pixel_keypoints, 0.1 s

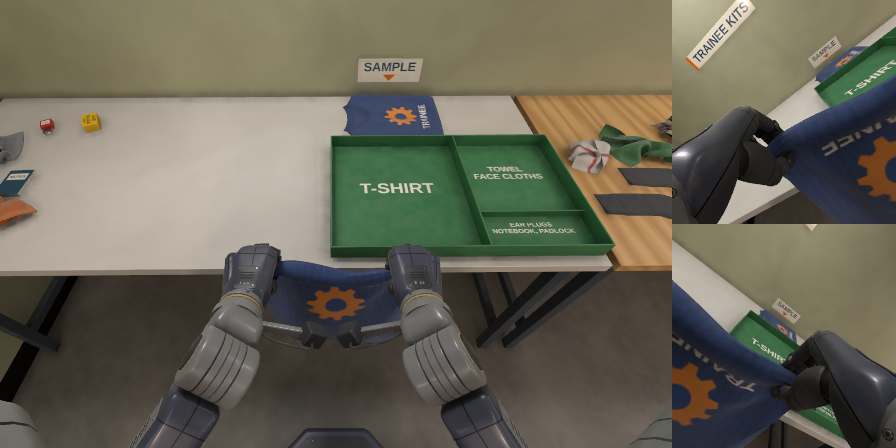R 103 87 588, 0 20 98, 0 -98 20, 3, tips 16 34 126, 22 52 126, 3 51 126, -12 46 121, -28 88 109. L -113 87 586, 0 20 98, 0 98 -20, 2, tips 19 -44 122, 22 -62 126, 5 -59 126, -13 -55 123, -27 -56 109. Base. Head 0 52. Camera 739, 0 -61 -79

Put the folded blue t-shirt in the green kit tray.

R570563499556579500556563498t503536483i497480491m501490494r501497499l500500500 L420564499435578500436564498t500479490i498521492m500508496r500501499l500500500 B502446500 E500500
